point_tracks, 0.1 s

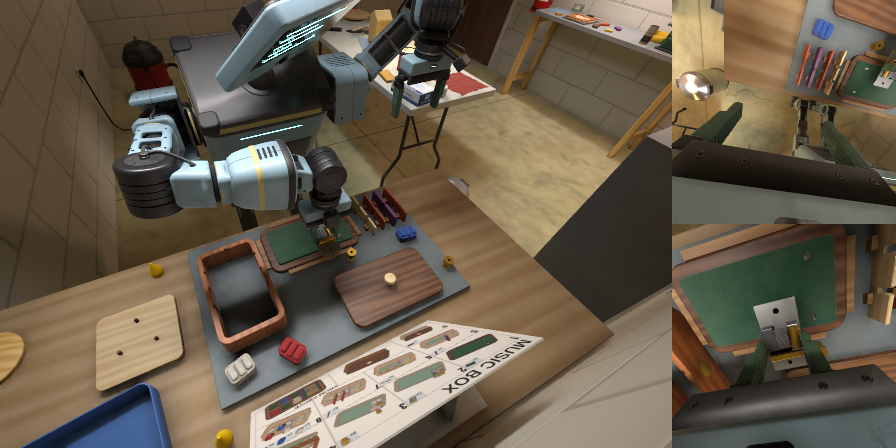R -29 27 763, -4 65 76, 90 -31 31, 45. L 199 -292 757, -3 65 76, -89 32 -31, 110. Base. Camera 681, 3 -65 -76
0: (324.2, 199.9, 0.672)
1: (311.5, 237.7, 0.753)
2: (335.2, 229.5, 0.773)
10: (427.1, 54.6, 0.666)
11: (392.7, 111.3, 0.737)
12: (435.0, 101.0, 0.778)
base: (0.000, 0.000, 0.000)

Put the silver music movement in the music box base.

0: (330.8, 188.1, 0.701)
1: (319.8, 225.0, 0.784)
2: (339.0, 218.5, 0.801)
